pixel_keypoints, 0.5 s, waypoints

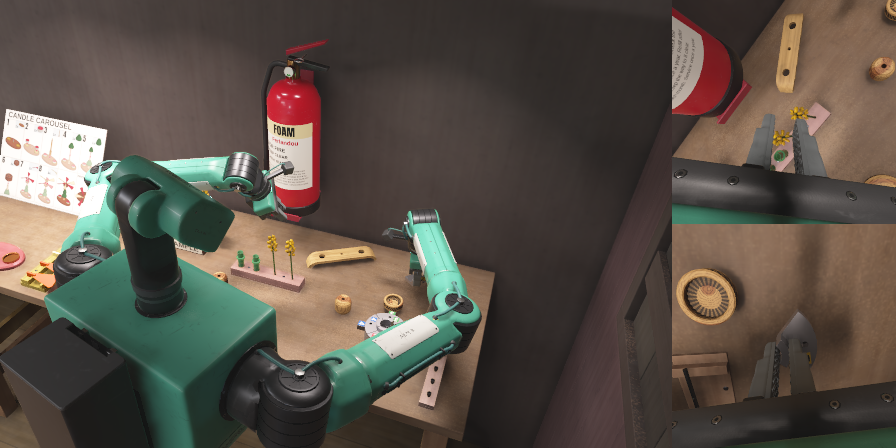R 227 155 1552, 2 76 65, 17 -64 75, 11. L -143 -31 1449, 35 42 83, 17 85 -50, 19. Base. Camera 1085, 3 -82 -58

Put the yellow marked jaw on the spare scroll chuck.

R575538420575573446580565436 L423448499446490499444471499 B500500500
